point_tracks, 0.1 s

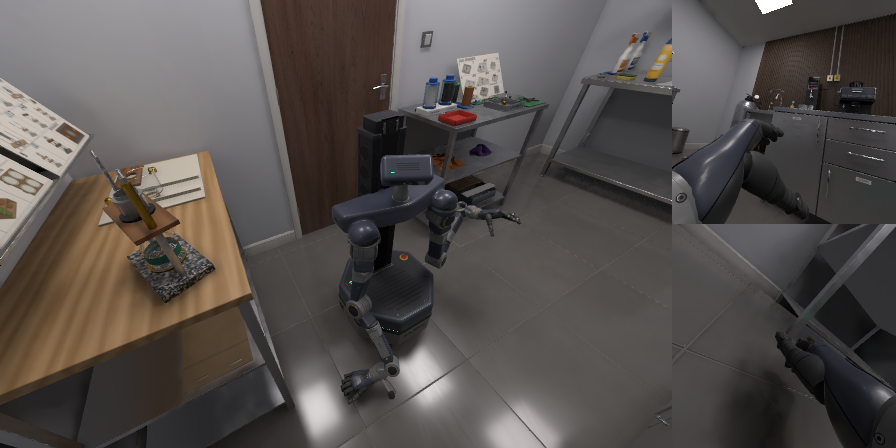R 78 786 1206, -34 79 52, -91 -15 -37, 0, tips 65 95 80, 23 81 105, 5 84 111, -13 79 106, -32 69 91. L 794 17 1219, 21 78 -59, -70 54 47, 96, tips 15 12 123, 21 -106 124, 4 -106 125, -13 -107 122, -28 -104 102. Base. Camera 1385, -5 -78 -62
0: (362.0, 379.5, 1.144)
1: (353.7, 391.5, 1.210)
2: (349.9, 391.9, 1.202)
3: (0.065, 0.095, 0.080)
4: (0.023, 0.081, 0.105)
5: (0.005, 0.084, 0.111)
6: (-0.013, 0.079, 0.106)
7: (-0.032, 0.069, 0.091)
10: (489.3, 207.6, 1.289)
11: (491.3, 233.0, 1.246)
12: (516.1, 220.0, 1.192)
13: (0.015, 0.012, 0.123)
14: (0.021, -0.106, 0.124)
15: (0.004, -0.106, 0.125)
16: (-0.013, -0.107, 0.122)
17: (-0.028, -0.104, 0.102)
base: (0.000, 0.000, 0.000)

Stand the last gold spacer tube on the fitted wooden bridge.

4: (0.023, 0.080, 0.105)
5: (0.004, 0.085, 0.111)
6: (-0.013, 0.078, 0.106)
10: (489.3, 207.7, 1.290)
11: (491.4, 233.1, 1.247)
12: (516.2, 220.1, 1.192)
base: (-0.006, -0.004, 0.005)
